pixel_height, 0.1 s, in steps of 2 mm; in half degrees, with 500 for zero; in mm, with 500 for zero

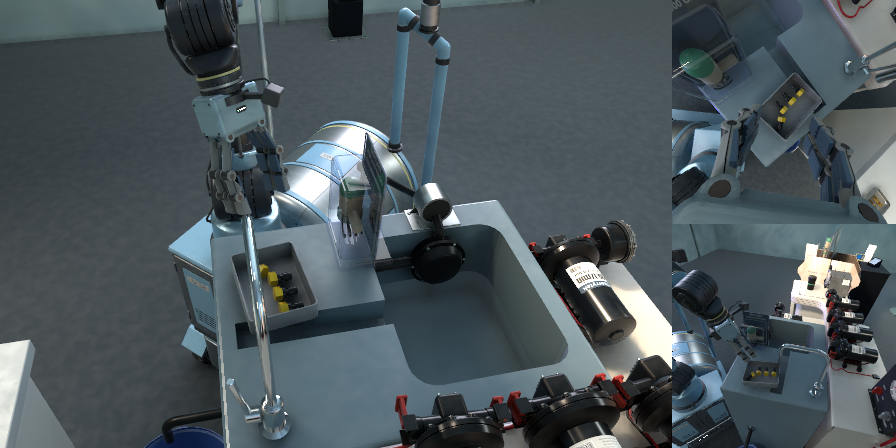R -120 562 684, 24 92 -30, -63 -8 -77, 70. Camera 1699, 0 68 74, 100 0 0

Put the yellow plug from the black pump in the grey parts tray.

done
